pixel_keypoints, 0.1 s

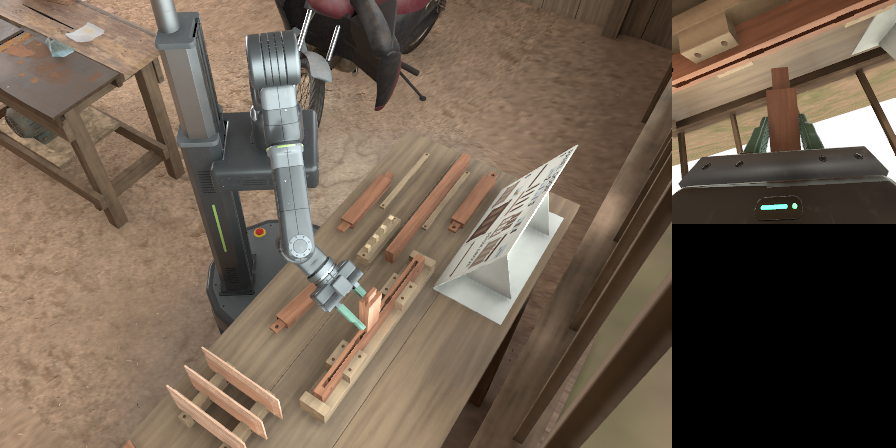R 68 200 1269, 70 70 14, 65 -70 28, 40. Base. Camera 2072, -1 -63 -77

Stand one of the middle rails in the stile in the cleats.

R486577510519646502533620504 B500500500
